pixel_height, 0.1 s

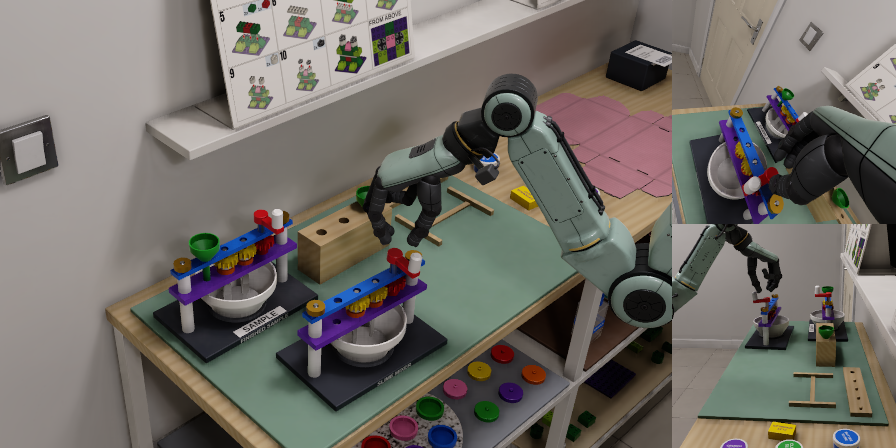R 118 775 1091, -4 100 0, -97 -4 24, 21, tips 20 36 149, 30 76 150, 8 76 150, -13 49 80. Base. Camera 1000, 1 57 82, 100 -3 0

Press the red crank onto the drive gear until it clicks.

R397238212501496500501t500500500i500500500m500500500r500500500
